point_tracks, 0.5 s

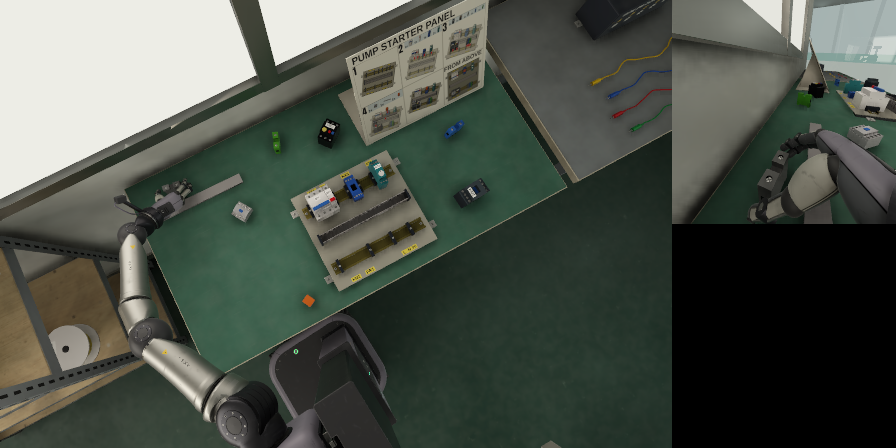R -481 -107 1197, -23 -55 81, 95 -32 5, 71, tips 12 -3 105, 20 81 106, 5 81 105, -8 34 55. Base. Camera 1204, 0 -16 -99
0: (167.2, 207.7, 1.101)
1: (156.6, 191.6, 1.195)
2: (186.4, 181.8, 1.200)
3: (0.012, -0.003, 0.105)
4: (0.020, 0.081, 0.106)
5: (0.005, 0.081, 0.105)
6: (-0.008, 0.034, 0.055)
base: (0.000, 0.000, 0.000)

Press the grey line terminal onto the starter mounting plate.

0: (166.9, 208.4, 1.101)
1: (157.4, 191.8, 1.195)
2: (185.1, 182.7, 1.199)
3: (0.012, 0.001, 0.105)
4: (0.020, 0.077, 0.106)
5: (0.005, 0.077, 0.105)
